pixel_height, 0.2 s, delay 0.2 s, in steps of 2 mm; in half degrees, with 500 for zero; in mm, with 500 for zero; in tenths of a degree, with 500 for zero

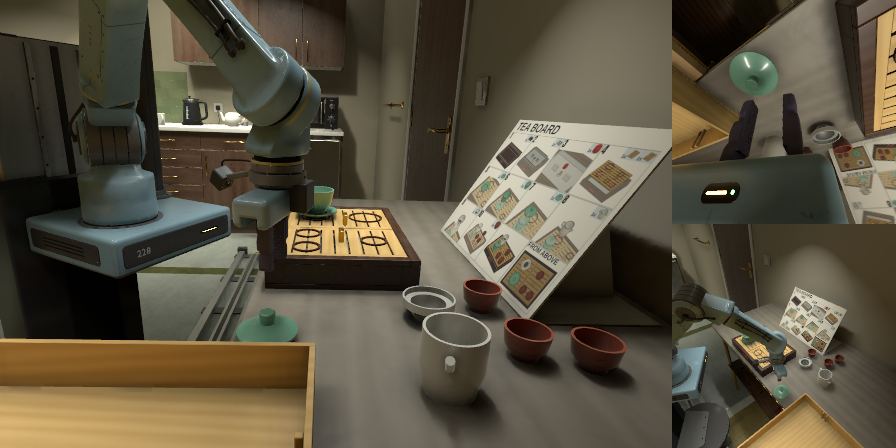R -69 181 488, 0 100 3, 27 -3 96, 31. Base. Camera 1098, 1 28 96, 100 -3 0

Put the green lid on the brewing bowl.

R271277447497501501500 B500500500
